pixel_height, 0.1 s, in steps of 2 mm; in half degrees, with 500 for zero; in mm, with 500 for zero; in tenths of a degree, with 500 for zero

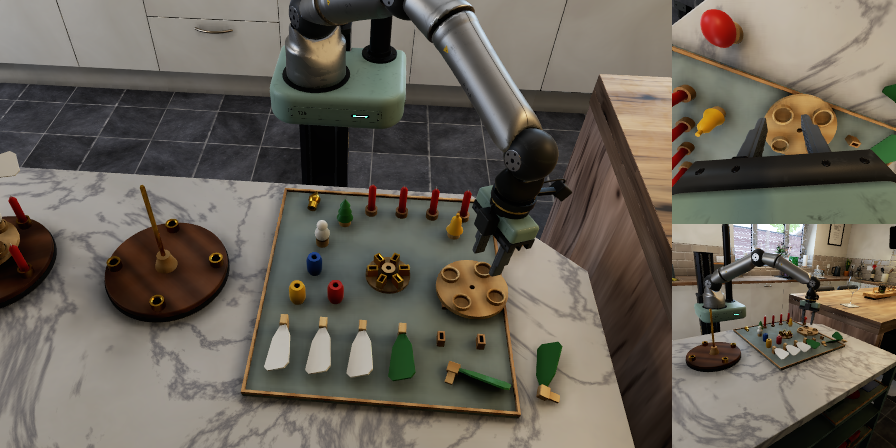R 266 776 672, -10 99 -4, 35 0 -94, 45. Base. Camera 1699, 0 72 70, 100 0 0

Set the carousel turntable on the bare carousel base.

R486258459500500500500 B500500500
